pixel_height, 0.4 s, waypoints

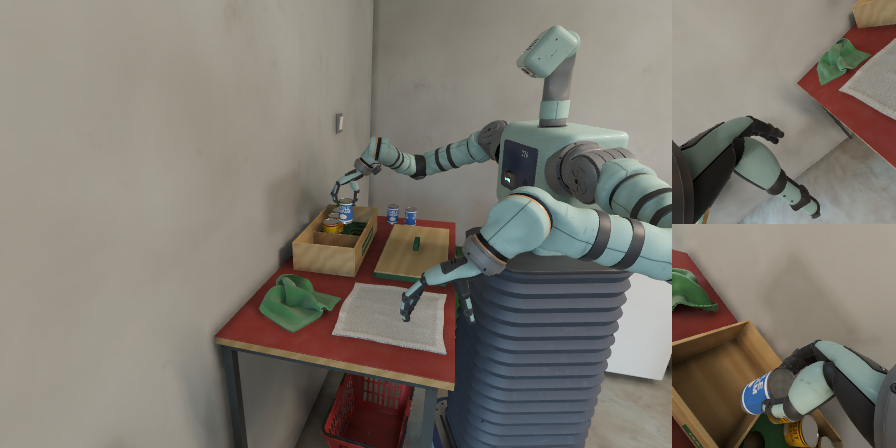R 31 369 1216, -1 100 -1, -99 -1 10, 39, tips 12 13 105, 17 65 105, 3 66 105. L 164 352 532, 0 100 0, 98 0 -19, 81, tips 13 10 103, 18 -89 104, 3 -90 105. Base. Camera 564, 0 34 94, 100 0 0

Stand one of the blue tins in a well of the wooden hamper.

R357189194501500499486t502529492i500482496m501490497 L437314212500500500500 B500500500
